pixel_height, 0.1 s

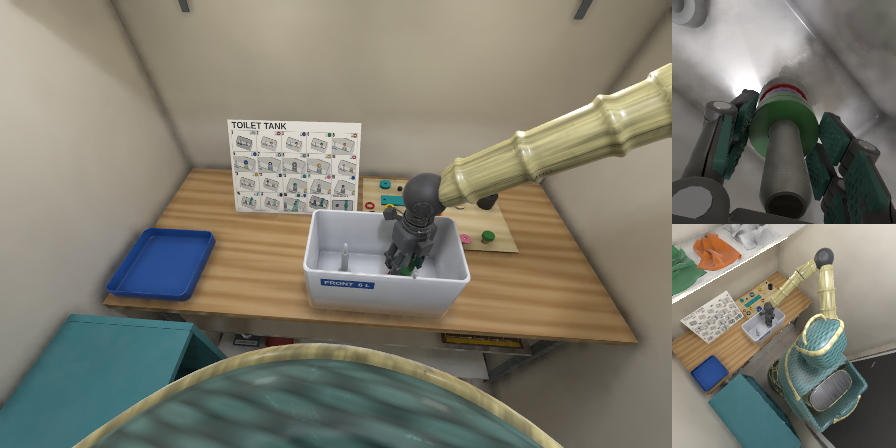R 172 593 388, 0 100 0, 91 -1 41, 55. Base. Camera 704, 0 75 66, 100 0 0

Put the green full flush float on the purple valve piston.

R402265092500500500490 B500500500
